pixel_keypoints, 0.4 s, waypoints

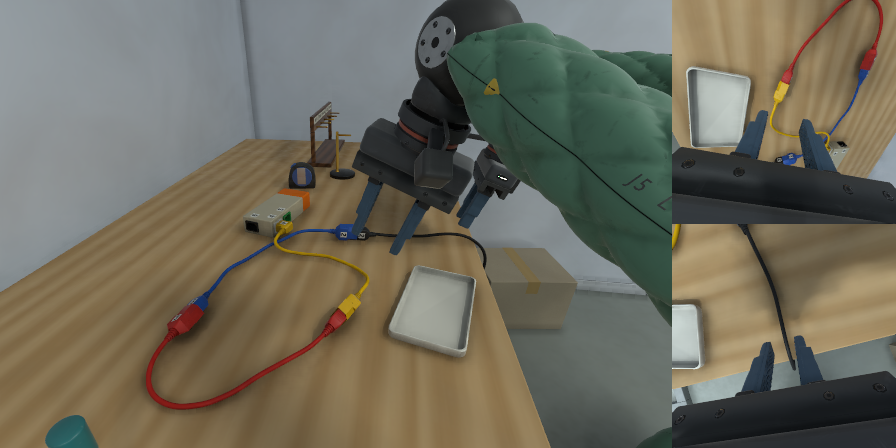R 246 -14 670, -33 81 49, 21 -45 87, 26. L 52 11 421, -29 76 58, -88 -45 15, 40. Camera 351, -1 -89 -46

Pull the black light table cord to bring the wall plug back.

R654434530 L585379501
